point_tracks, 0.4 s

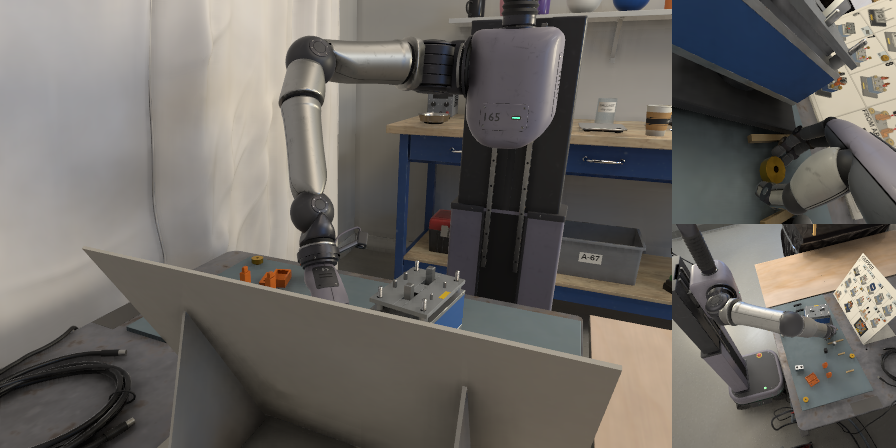R -1 176 731, 0 95 31, 25 30 -92, 28, tips 13 19 104, 20 59 105, 5 59 106, -8 34 55. Base. Camera 1146, 0 -95 -31
0: (334.1, 266.2, 0.694)
1: (330.7, 331.4, 0.753)
2: (338.4, 347.7, 0.709)
3: (0.013, 0.019, 0.104)
4: (0.020, 0.059, 0.105)
5: (0.005, 0.059, 0.106)
6: (-0.008, 0.034, 0.055)
base: (0.000, 0.000, 0.000)

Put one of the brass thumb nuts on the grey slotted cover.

0: (334.1, 266.2, 0.694)
1: (331.5, 333.1, 0.748)
2: (337.6, 345.8, 0.714)
3: (0.013, 0.022, 0.104)
4: (0.020, 0.052, 0.105)
5: (0.005, 0.053, 0.105)
